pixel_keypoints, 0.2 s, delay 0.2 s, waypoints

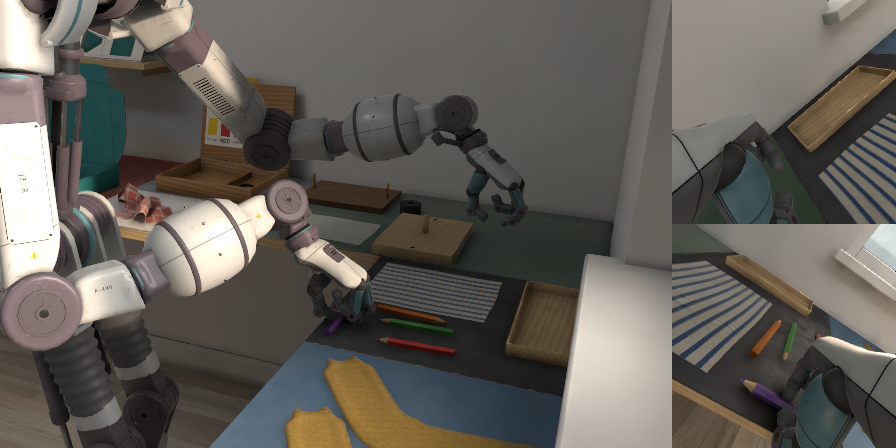R 9 187 1369, -2 94 34, 92 15 -36, 1, tips 24 41 132, 27 72 134, 9 54 82. L 342 -1 1581, -4 94 33, -85 -20 49, 14, tips 24 -34 133, 26 -83 135, 8 -54 93. Base. Camera 622, 3 -94 -33

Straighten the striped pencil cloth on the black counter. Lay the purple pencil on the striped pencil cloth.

R506545495500632495507634496t500502499i501497500m500500500 L662419500649496499662500501t500500500i500500500m500500500 B500500500
